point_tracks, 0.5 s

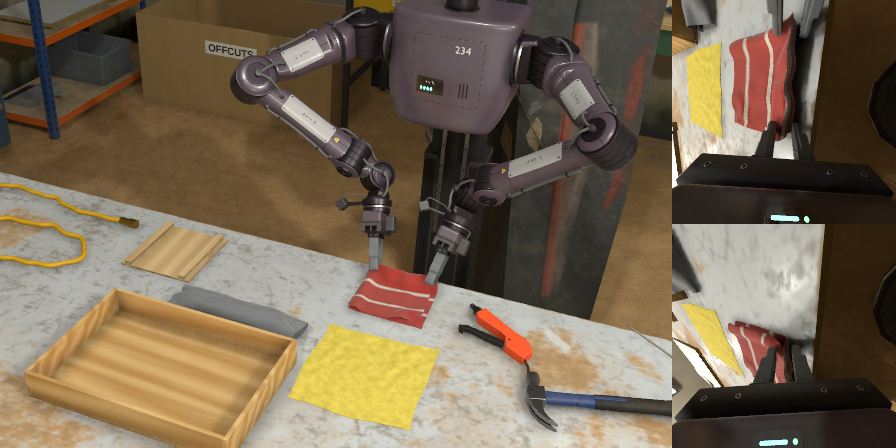R 91 95 1922, -3 99 -11, 28 11 96, 22. L 216 125 1884, -42 91 2, 28 11 95, 22. Base. Camera 1114, 3 -85 -53
0: (375.7, 212.6, 1.934)
1: (372.3, 263.6, 1.902)
2: (376.5, 264.8, 1.942)
10: (452.8, 229.9, 1.882)
11: (432.2, 278.5, 1.904)
12: (429.1, 277.6, 1.864)
base: (0.000, 0.000, 0.000)

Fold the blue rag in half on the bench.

0: (376.1, 201.8, 1.931)
1: (373.2, 253.2, 1.902)
2: (377.5, 253.9, 1.942)
10: (456.3, 219.6, 1.877)
11: (435.9, 268.3, 1.903)
12: (432.7, 267.8, 1.863)
